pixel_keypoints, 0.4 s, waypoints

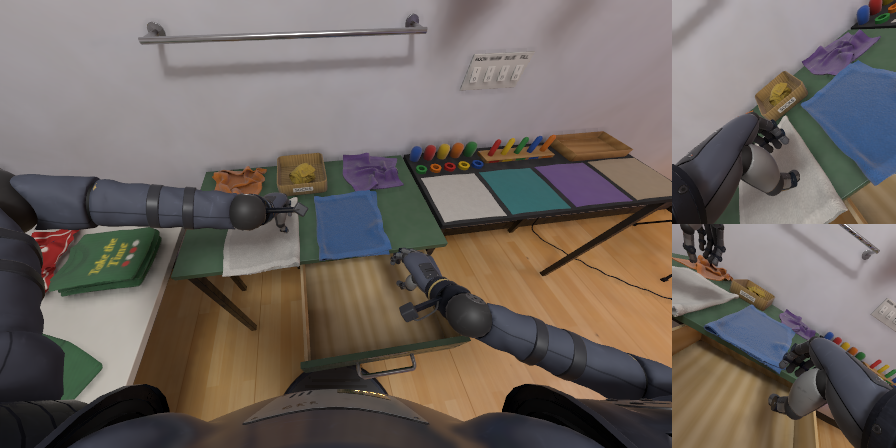R 168 131 609, -20 34 92, -14 -94 31, 42, tips 15 18 124, 21 75 125, 4 76 125, -13 76 122, -27 78 109. L -145 -9 657, 8 53 84, 0 85 -53, 42, tips 15 -18 124, 21 -75 125, 4 -76 125, -12 -76 121, -28 -78 109. Base. Head 0 52. Camera 1456, 0 -62 -79

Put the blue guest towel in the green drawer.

R563463690550510638546489646t500500500l500500500 L466445628476495603475470608t500500500i500501500m500500500r500500500l500500500 B500500500 E501500
